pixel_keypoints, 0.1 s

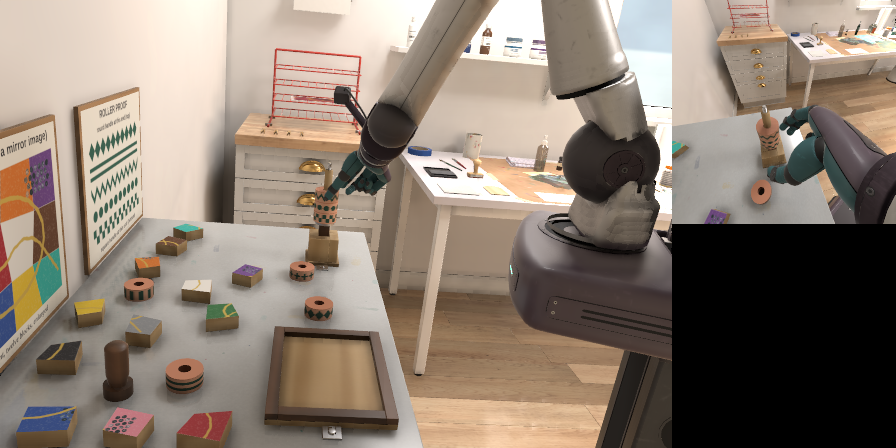R 6 -66 1046, -59 63 50, 45 -25 86, 61, tips 15 9 125, 24 85 126, 6 85 125, -10 40 65, -22 39 59. Base. Camera 453, 9 -94 -33

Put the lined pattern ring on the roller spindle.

R538397441487476431503459444t500500500i500501500m500500500r500500501l500500500 B500500500
